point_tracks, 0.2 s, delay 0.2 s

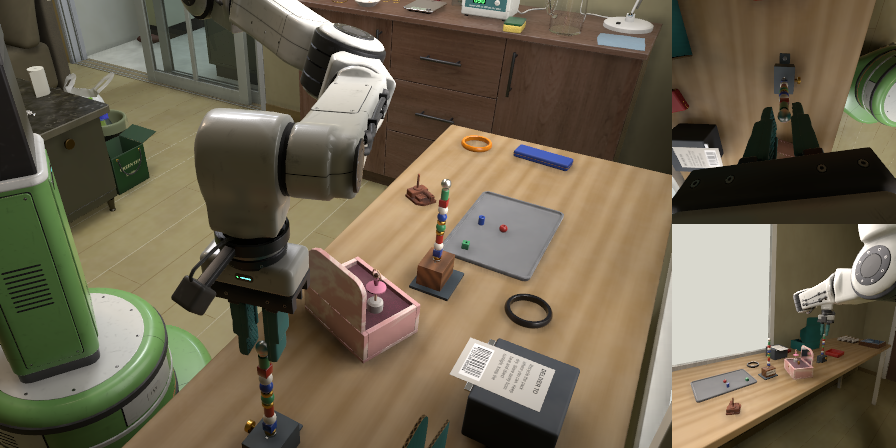R -77 126 628, 0 83 56, -95 -18 25, 21. Base. Camera 1413, 0 -83 -56
0: (254.5, 251.1, 0.560)
1: (280.3, 345.1, 0.623)
2: (245.4, 336.5, 0.633)
base: (0.000, 0.000, 0.000)

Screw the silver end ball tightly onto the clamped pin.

0: (254.5, 251.1, 0.561)
1: (274.3, 343.6, 0.625)
2: (251.3, 338.0, 0.631)
